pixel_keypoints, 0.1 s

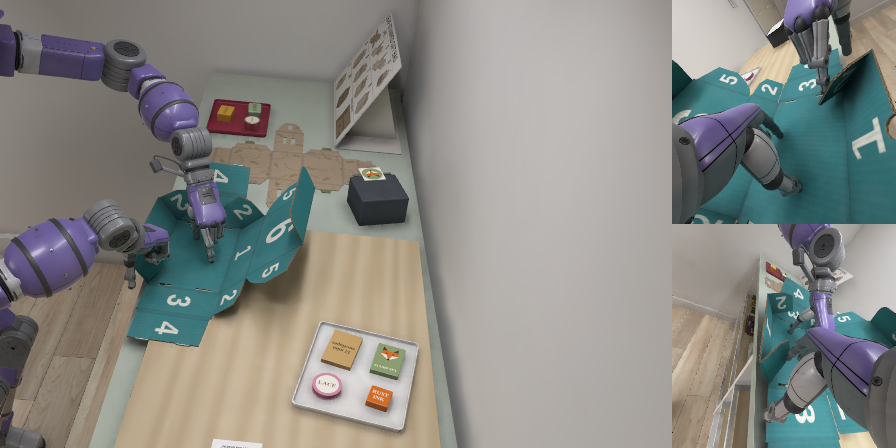R -379 89 1480, -9 76 64, 43 -55 72, 55, tips 15 0 125, 15 96 125, 6 44 75, -10 40 66. L -289 47 1610, -10 81 58, -49 -55 68, 47, tips 15 -5 125, 15 -91 126, 6 -45 65, -10 -42 58. Base. Camera 1038, 10 -81 -58

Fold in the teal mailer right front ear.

R309512476301599475325562479t500500500i500500500m500500500r500500500 L367471508361523509373552507t500503500i500499501m500501504r500501503
